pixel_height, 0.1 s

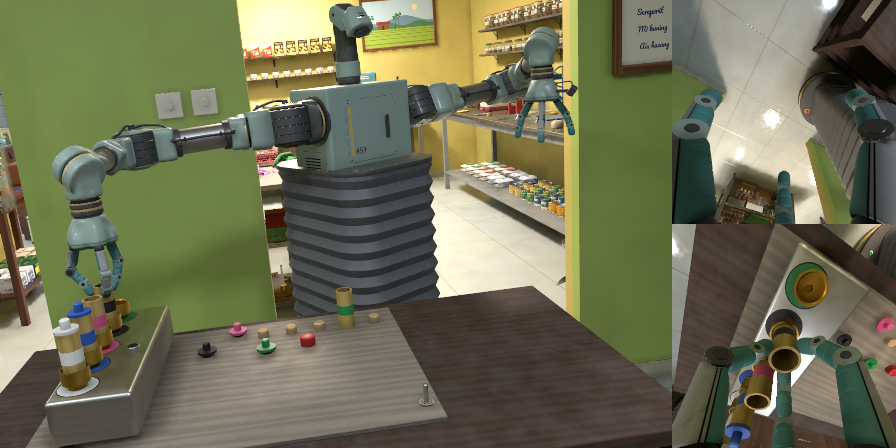R -502 373 1191, 0 100 0, 100 0 7, 29, tips 0 -22 146, 21 12 146, -19 11 146. L 553 223 1756, 0 100 0, -36 0 -93, 142, tips 0 82 147, 71 -41 147, -71 -41 147. Base. Camera 561, -2 23 97, 100 10 0

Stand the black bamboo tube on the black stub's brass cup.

R101286190500503500486t500501500i500499500m501500500 L542133338 B500500500
